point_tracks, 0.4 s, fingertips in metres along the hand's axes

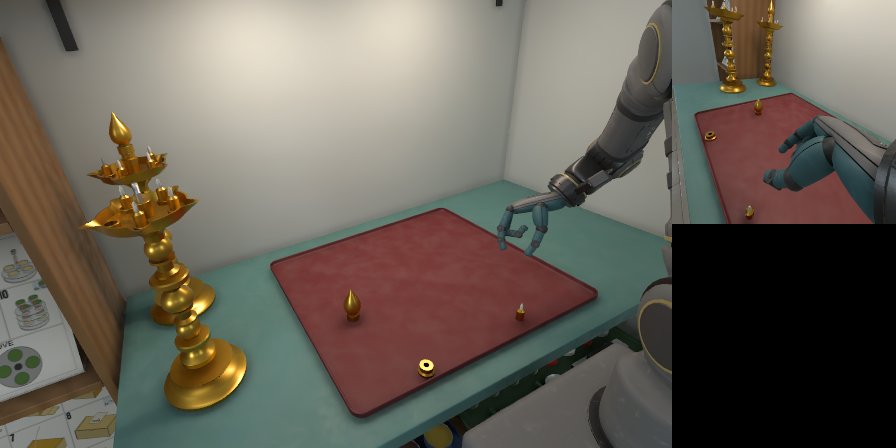R 325 42 660, -26 96 -2, -81 -21 55, 17, tips 13 18 105, 12 60 106, 5 37 62. Base. Camera 1378, -10 -88 -47
0: (531.9, 182.2, 0.663)
1: (526.6, 248.6, 0.650)
2: (504.2, 243.6, 0.671)
3 thumb: (0.013, 0.018, 0.105)
4 index: (0.012, 0.060, 0.106)
5 middle: (0.005, 0.037, 0.062)
base: (0.000, 0.000, 0.000)

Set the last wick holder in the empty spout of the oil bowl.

0: (539.5, 224.7, 0.683)
1: (535.0, 290.1, 0.670)
2: (513.1, 284.2, 0.691)
3 thumb: (0.013, 0.019, 0.105)
4 index: (0.012, 0.060, 0.105)
5 middle: (0.005, 0.036, 0.062)
